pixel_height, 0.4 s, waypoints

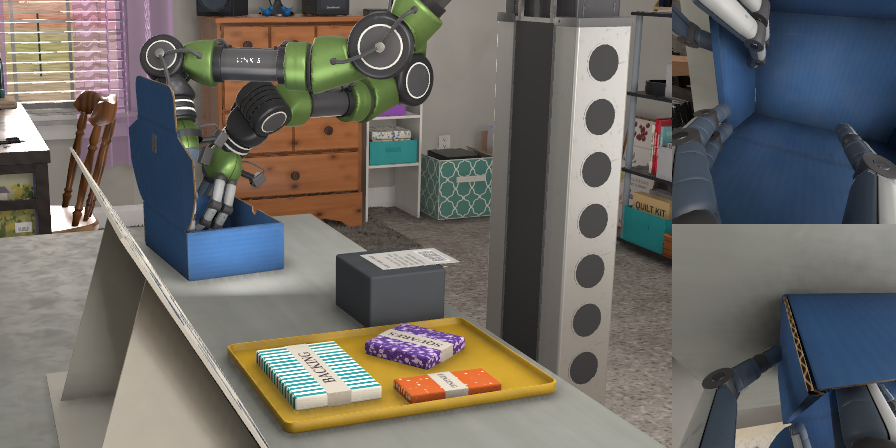R -231 432 1741, -31 89 -33, 57 -10 -82, 3, tips 0 -8 140, 12 13 145, -12 11 144. L -260 376 1641, -10 97 20, 46 22 -86, 115, tips 0 67 146, 12 -65 147, -12 -65 147. Base. Camera 454, 0 24 97, 100 -1 0

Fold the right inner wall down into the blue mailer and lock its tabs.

R203226021501500500497t500520489i500478489m500480490 L177205080500500500499t500500500i500501501m500501500 B500500500
